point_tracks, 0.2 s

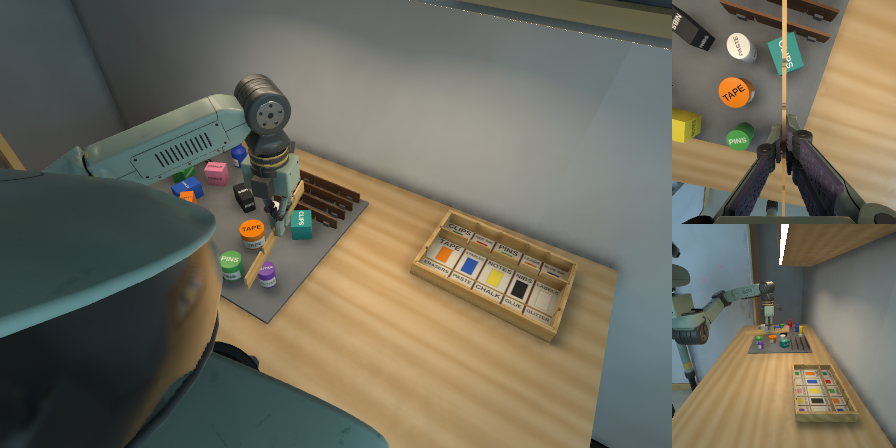R -110 -4 760, -1 70 72, 95 22 -20, 3. Base. Camera 677, 0 -70 -71
0: (270.5, 171.2, 0.674)
1: (271.9, 219.7, 0.762)
2: (283.1, 222.2, 0.757)
base: (0.000, 0.000, 0.000)

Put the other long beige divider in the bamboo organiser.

0: (292.2, 175.0, 0.673)
1: (292.2, 222.6, 0.762)
2: (301.3, 226.0, 0.756)
